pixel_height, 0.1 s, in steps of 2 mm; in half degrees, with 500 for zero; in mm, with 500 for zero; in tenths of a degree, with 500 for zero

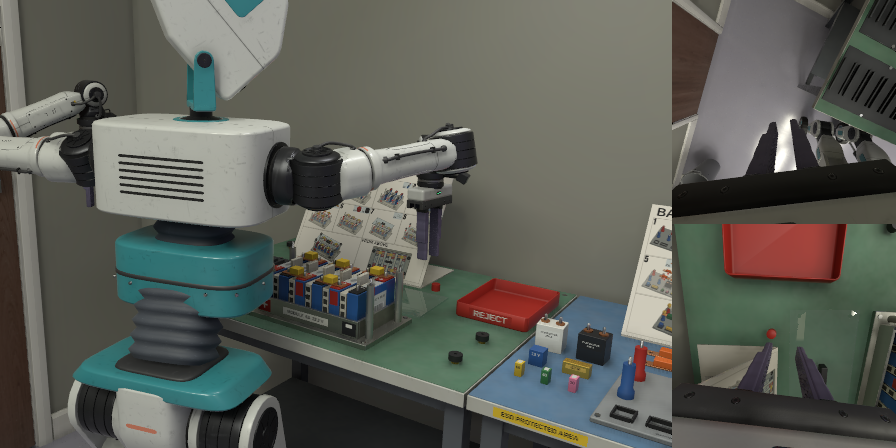R 239 477 1655, 2 100 -3, -66 -1 -75, 40. L -570 371 1663, 0 100 0, 100 0 -5, 22. Base. Camera 1399, 1 24 97, 100 -3 0

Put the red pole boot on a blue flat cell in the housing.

R435260448503499502500 L096201514 B500500500
